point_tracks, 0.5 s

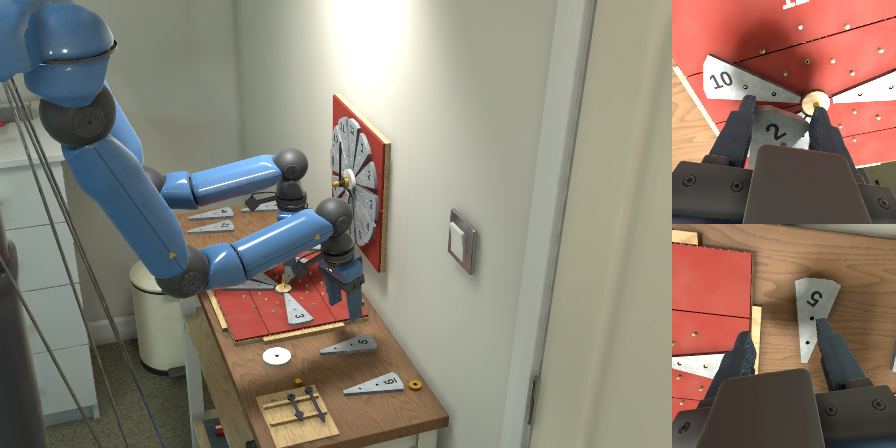R 19 170 1840, 11 83 55, 59 39 -70, 60. L -101 68 2013, -1 88 48, -12 47 -87, 53. Base. Camera 1106, 1 -88 -47
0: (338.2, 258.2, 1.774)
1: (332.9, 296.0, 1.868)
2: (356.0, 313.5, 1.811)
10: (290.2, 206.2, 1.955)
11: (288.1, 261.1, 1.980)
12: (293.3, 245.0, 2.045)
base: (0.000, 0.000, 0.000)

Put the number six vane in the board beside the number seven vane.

0: (370.4, 291.4, 1.675)
1: (372.7, 329.4, 1.769)
2: (384.3, 352.9, 1.701)
10: (321.8, 230.7, 1.860)
11: (314.9, 286.2, 1.891)
12: (328.0, 272.1, 1.943)
